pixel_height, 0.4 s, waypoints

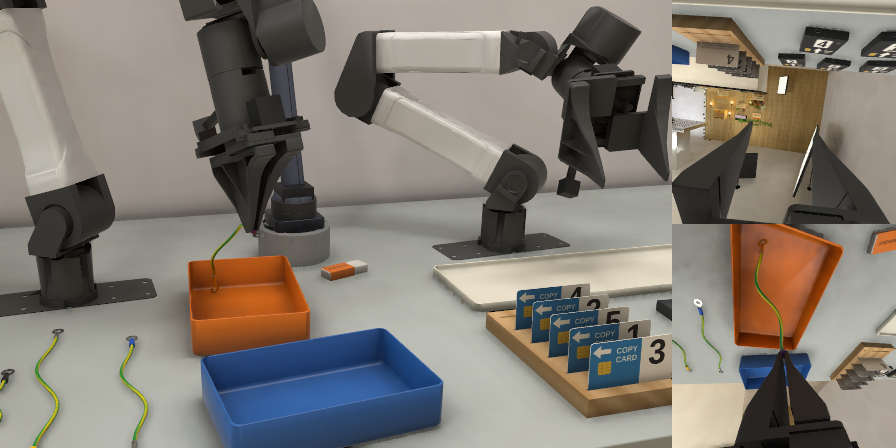R -89 218 744, 24 94 -24, 79 -5 61, 4. L 348 187 840, 13 30 -94, 99 -8 11, 75. Camera 336, 0 28 96, 100 -1 0

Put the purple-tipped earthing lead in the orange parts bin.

R263274067499501500496 L630174149
